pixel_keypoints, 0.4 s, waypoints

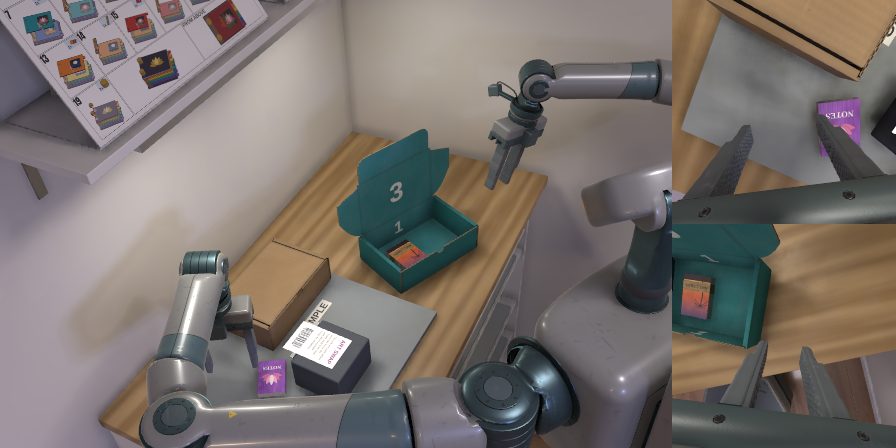R 372 -101 1609, -17 75 64, 79 -29 54, 41. L -208 276 1398, 9 75 66, 99 -12 0, 79. Base. Camera 1161, -9 -75 -66

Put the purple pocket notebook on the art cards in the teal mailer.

R677369500651438500668428500 L396652491429688509383737473 B500500500
